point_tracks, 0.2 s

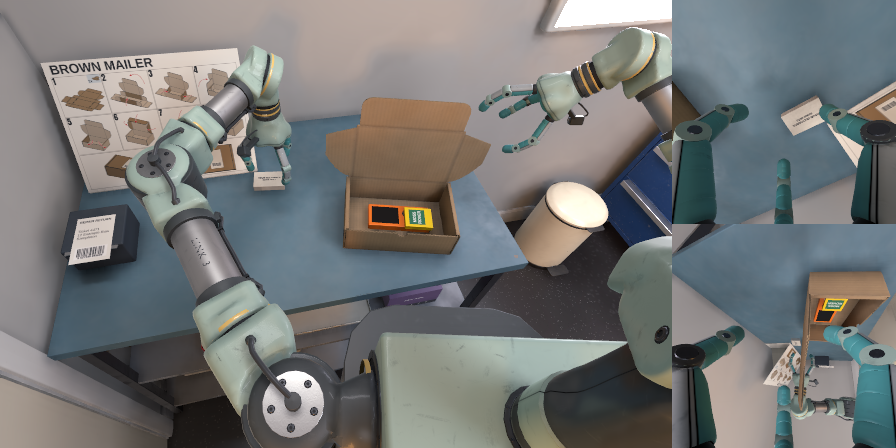R 352 -218 801, -66 29 69, -49 54 -69, 100, tips 0 -58 147, 50 29 147, -50 29 147. L -147 -138 880, -3 59 80, -100 4 -7, 90, tips 0 53 146, 46 -27 147, -46 -27 147. Base. Camera 1544, 4 -59 -81
0: (559.6, 91.7, 0.718)
1: (504.3, 112.1, 0.842)
2: (493.7, 131.7, 0.760)
3: (0.000, -0.058, 0.147)
4: (0.050, 0.029, 0.147)
5: (-0.050, 0.029, 0.147)
10: (266.9, 123.3, 0.783)
11: (249.1, 165.1, 0.876)
12: (296.1, 163.9, 0.883)
13: (0.000, 0.053, 0.146)
14: (0.046, -0.027, 0.147)
15: (-0.046, -0.027, 0.147)
base: (0.000, 0.000, 0.000)

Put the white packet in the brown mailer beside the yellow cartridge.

0: (559.8, 91.7, 0.717)
1: (504.5, 112.1, 0.842)
2: (493.8, 131.7, 0.759)
5: (-0.051, 0.029, 0.146)
10: (257.9, 127.8, 0.835)
11: (241.5, 166.7, 0.927)
12: (286.3, 165.3, 0.936)
